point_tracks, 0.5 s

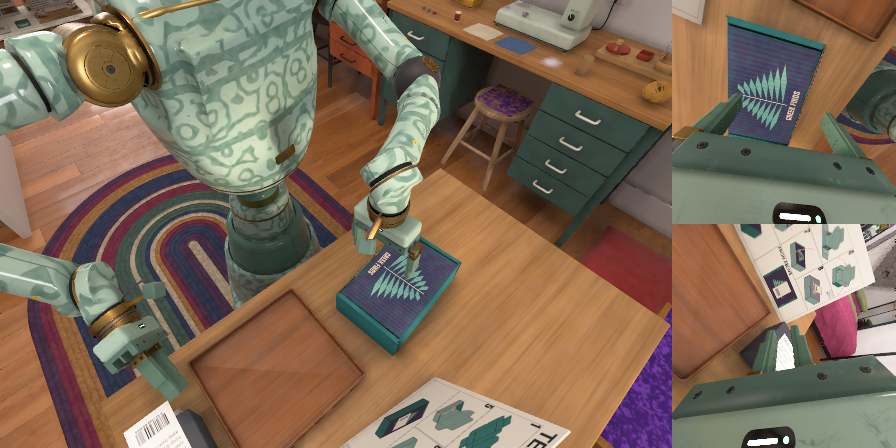R -251 255 558, 68 74 -2, 7 -8 -99, 20. L 91 61 693, 4 64 77, -75 -48 44, 110. Base. Camera 746, 0 -61 -79
0: (122.9, 329.5, 0.560)
1: (178.9, 382.0, 0.578)
2: (169.0, 391.5, 0.538)
10: (386.3, 213.6, 0.601)
11: (355.9, 237.5, 0.722)
12: (410.5, 272.6, 0.665)
base: (0.000, 0.000, 0.000)

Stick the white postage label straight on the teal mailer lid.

0: (60.6, 348.1, 0.584)
1: (113.3, 397.5, 0.567)
2: (100.8, 394.0, 0.534)
10: (386.1, 213.7, 0.601)
11: (355.9, 237.6, 0.722)
12: (410.5, 272.7, 0.665)
